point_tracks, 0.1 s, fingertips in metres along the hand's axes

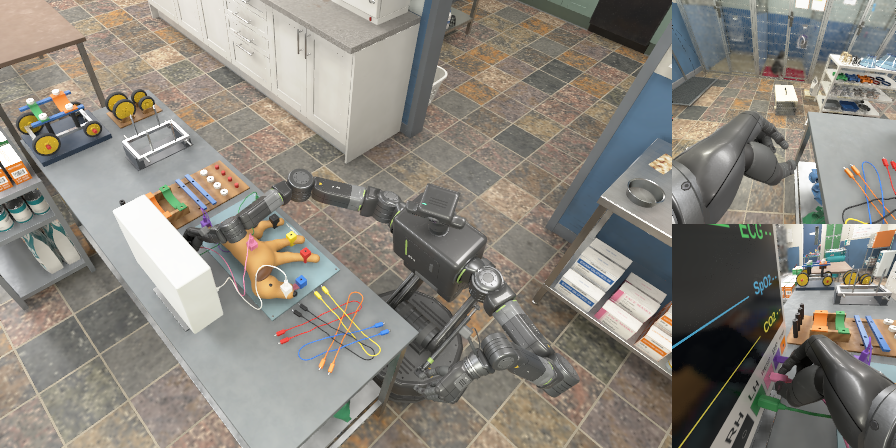R -528 101 1605, -58 77 27, -66 -64 39, 1, tips 13 36 123, 16 57 125, 7 45 63, -10 42 56, -22 42 51. L 225 420 1225, -63 23 74, 46 -66 60, 9, tips 15 -30 124, 15 -64 125, 6 -43 74, -10 -40 66, -22 -39 60. Base. Camera 1446, 5 -65 -76
0: (200.3, 225.6, 1.572)
1: (184.7, 254.0, 1.600)
2: (181.6, 250.1, 1.609)
3 thumb: (0.013, 0.036, 0.123)
4 index: (0.016, 0.057, 0.125)
5 middle: (0.007, 0.045, 0.063)
6 ring: (-0.010, 0.042, 0.056)
7 little: (-0.022, 0.042, 0.051)
10: (457.1, 382.2, 1.135)
11: (421.8, 376.4, 1.233)
12: (417.9, 385.8, 1.216)
13 thumb: (0.015, -0.030, 0.124)
14 index: (0.015, -0.064, 0.125)
15 middle: (0.006, -0.043, 0.074)
16 ring: (-0.010, -0.040, 0.066)
17 little: (-0.022, -0.039, 0.060)
base: (0.000, 0.000, 0.000)

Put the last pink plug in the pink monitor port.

0: (199.1, 226.9, 1.567)
1: (183.5, 255.5, 1.595)
2: (180.3, 251.7, 1.603)
3 thumb: (0.020, 0.062, 0.112)
4 index: (0.021, 0.032, 0.113)
5 middle: (0.007, 0.045, 0.062)
6 ring: (-0.011, 0.042, 0.056)
10: (456.8, 382.5, 1.135)
11: (421.6, 376.6, 1.233)
12: (417.6, 386.3, 1.216)
13 thumb: (0.015, -0.029, 0.125)
14 index: (0.015, -0.065, 0.125)
15 middle: (0.006, -0.043, 0.075)
17 little: (-0.021, -0.039, 0.060)
